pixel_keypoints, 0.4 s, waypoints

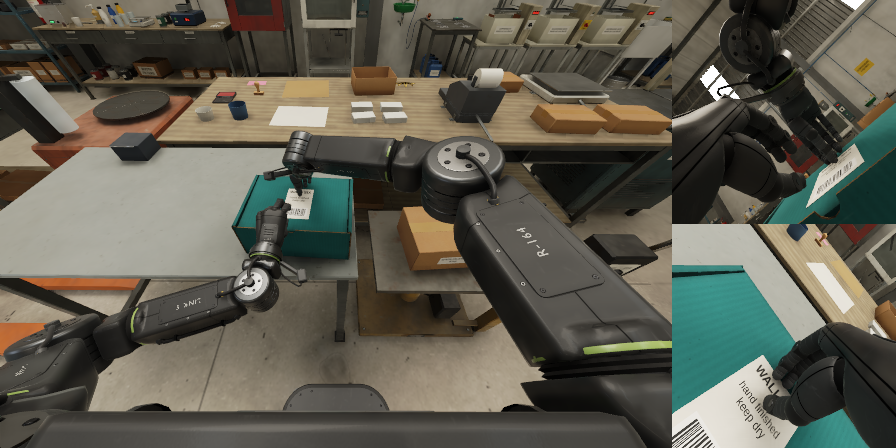R -109 -100 653, 0 64 77, -28 -74 62, 15, tips 13 25 104, 18 53 105, 4 53 105, -10 53 102, -24 56 92. L -124 -23 552, 1 -31 95, -7 95 31, 19, tips 13 -23 105, 19 -55 105, 5 -55 105, -8 -34 55, -18 -33 50. Base. Head 0 50. Camera 577, 0 -64 -77

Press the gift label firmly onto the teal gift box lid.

R456394503463455498461441507i500503501m500500500r500500500l500500500 L355470367389485398389464417t500500500i500501500m500501500r500500500l500500500 B500500500 E501500
